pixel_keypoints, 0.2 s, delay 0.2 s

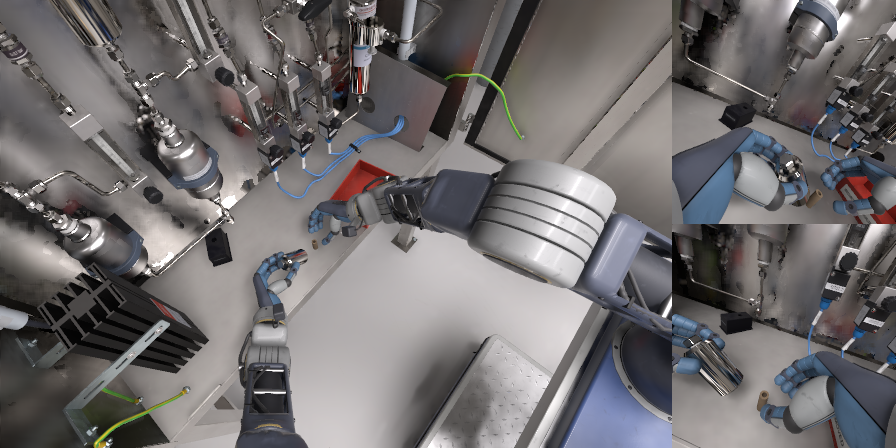R -37 23 779, -38 72 59, -65 -65 39, 27, tips 12 20 104, 18 59 106, 3 59 105, -10 60 102. L -103 80 726, 55 -62 55, 83 39 -39, 27, tips 12 -20 104, 17 -58 106, 3 -59 105, -10 -53 102. Camera 743, -4 -47 -88

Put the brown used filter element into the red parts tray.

R499466518484532520474517513t500505500i500494500m500492500r500494500 L412618499456560503445550495t502480494i500513497m501508498r500500500
